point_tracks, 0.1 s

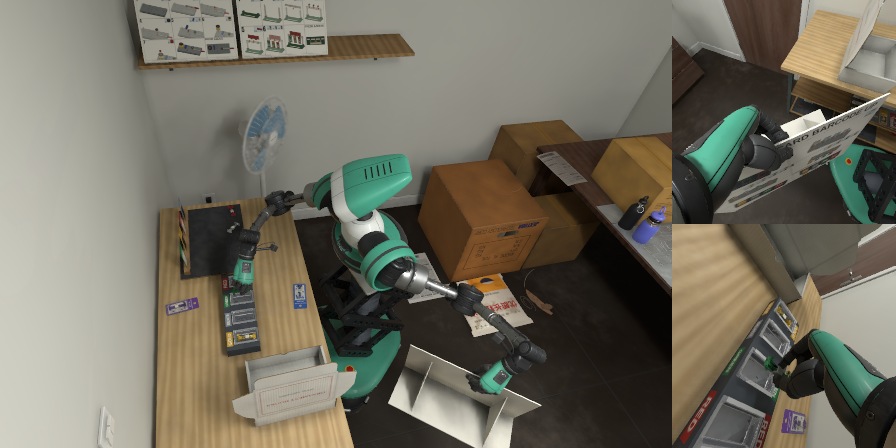R -367 257 1742, -40 68 61, 20 71 -67, 3, tips 16 33 124, 16 58 126, 7 45 63, -10 43 56, -22 42 51. L 431 484 1428, -35 22 91, 54 -75 39, 0, tips 15 -40 124, 20 -52 126, 4 -52 125, -13 -50 121, -27 -48 109. Base. Camera 1553, 7 -70 -71
0: (249.5, 269.8, 1.669)
1: (240.6, 286.6, 1.749)
2: (240.9, 291.4, 1.734)
3: (0.016, 0.033, 0.124)
4: (0.016, 0.058, 0.126)
5: (0.007, 0.045, 0.063)
6: (-0.010, 0.043, 0.056)
7: (-0.022, 0.042, 0.051)
10: (495.3, 378.2, 1.319)
11: (471.3, 372.0, 1.432)
12: (468.7, 377.5, 1.424)
13: (0.015, -0.040, 0.124)
14: (0.020, -0.052, 0.126)
15: (0.004, -0.052, 0.125)
16: (-0.013, -0.050, 0.121)
17: (-0.027, -0.048, 0.109)
base: (0.000, 0.000, 0.000)

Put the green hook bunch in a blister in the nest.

0: (249.4, 269.8, 1.668)
1: (240.5, 286.8, 1.748)
2: (240.9, 291.1, 1.734)
3: (0.017, 0.043, 0.121)
4: (0.018, 0.047, 0.123)
7: (-0.022, 0.042, 0.050)
10: (495.3, 378.2, 1.318)
11: (471.4, 371.9, 1.431)
12: (468.7, 377.4, 1.423)
13: (0.018, -0.067, 0.111)
14: (0.019, -0.032, 0.116)
15: (0.005, -0.050, 0.124)
16: (-0.012, -0.047, 0.120)
17: (-0.027, -0.048, 0.108)
